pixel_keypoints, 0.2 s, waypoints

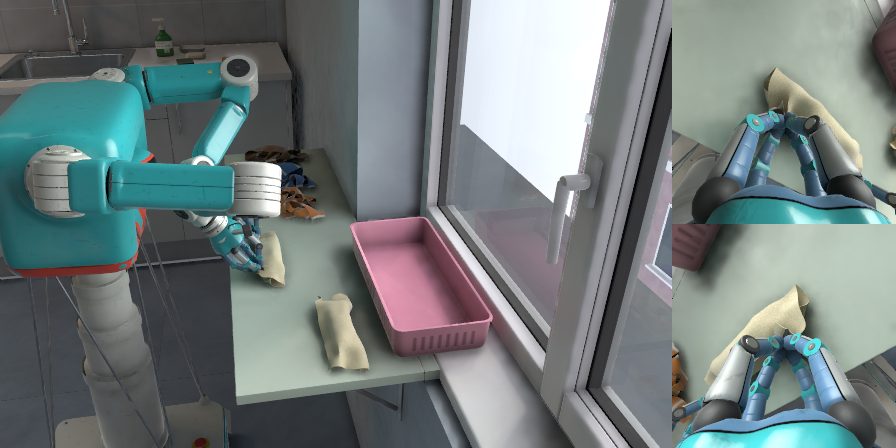R -182 91 1393, 59 66 47, -79 59 16, 6, tips 0 -9 123, 7 0 124, 0 11 123, -5 0 123. L -202 23 1526, 57 68 46, 80 -58 -15, 0, tips 0 6 124, 4 0 120, 0 -7 124, -10 0 123. Base. Camera 768, -1 -88 -47

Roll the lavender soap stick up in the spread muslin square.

R384508500423556500416563499t500521486i468500474m500469476r530500474 L387463501421510502415516502t500476483i475500479m500533472r531500475 B500500500
